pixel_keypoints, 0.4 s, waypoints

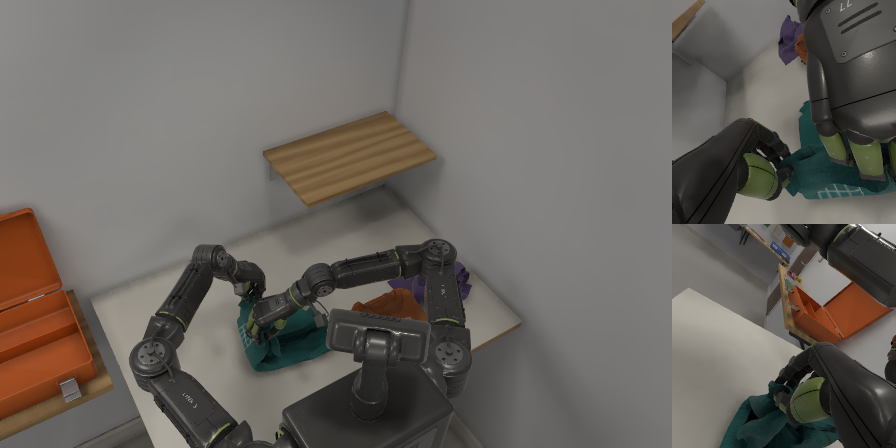R -181 285 1549, -27 73 63, -92 -1 -39, 2, tips 16 43 122, 21 60 125, 4 59 125, -13 54 122, -28 57 109. L -226 197 1635, -10 74 66, -78 36 -52, 0, tips 16 -44 121, 22 -59 124, 4 -59 124, -13 -56 122, -27 -58 109. Base. Camera 1429, 5 -72 -70

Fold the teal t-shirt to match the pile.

R454617515446663514441663515t501512495i499491497m500494497r500500500l500502500 L435558516429608513438602515t501491496i499508497m500501499r500499500l500500500 B499501500
